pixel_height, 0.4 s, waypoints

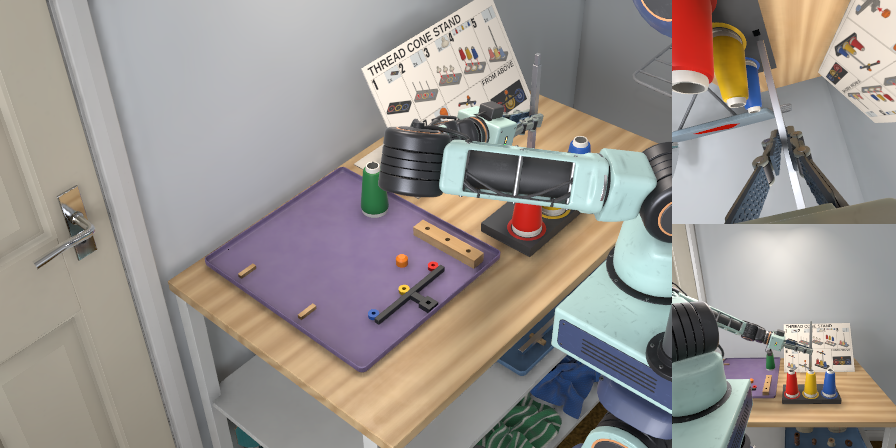R 303 1070 1541, 66 33 67, -71 1 70, 11. Base. Camera 1287, -4 65 76, 100 7 0

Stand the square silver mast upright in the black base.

R528123206500500500489 B500500500
